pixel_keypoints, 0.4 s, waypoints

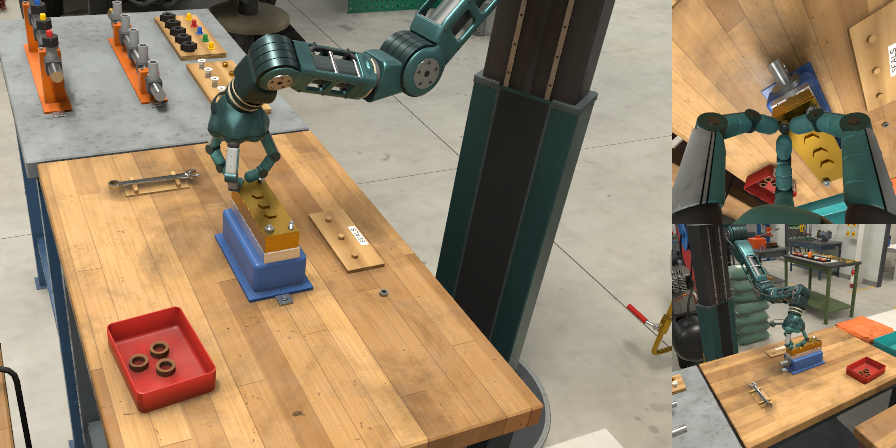R -160 -68 1320, -6 84 54, 80 36 -48, 15, tips 0 -16 136, 14 8 136, -13 8 136. Base. Camera 807, 9 -83 -55

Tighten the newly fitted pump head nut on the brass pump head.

R401341498393439492414435511t500501500i500500500m500500500 B500500500
